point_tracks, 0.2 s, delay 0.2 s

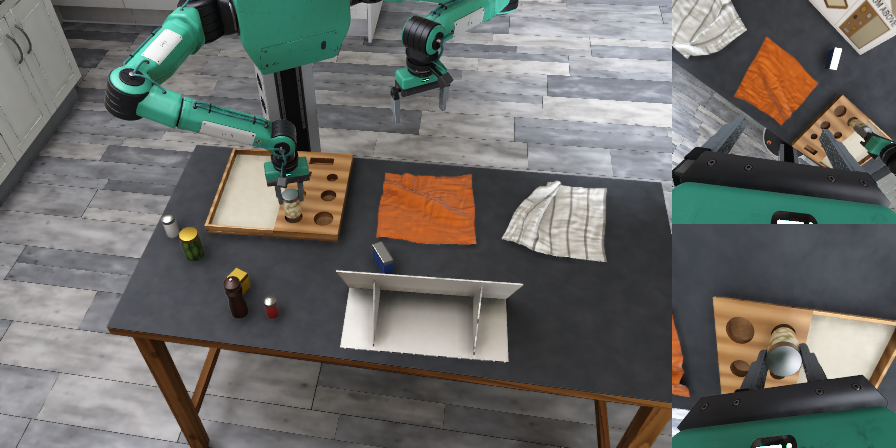R -122 -71 1782, 5 67 74, -98 16 -7, 45. L 202 -273 1601, 6 67 74, -94 29 -18, 110. Base. Camera 1363, -6 -67 -74
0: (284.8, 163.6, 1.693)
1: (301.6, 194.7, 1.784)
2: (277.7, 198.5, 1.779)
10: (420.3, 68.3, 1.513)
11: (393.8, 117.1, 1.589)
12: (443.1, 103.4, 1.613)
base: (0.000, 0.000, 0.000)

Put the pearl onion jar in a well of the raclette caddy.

0: (285.7, 169.2, 1.707)
1: (300.8, 200.1, 1.797)
2: (280.2, 203.3, 1.793)
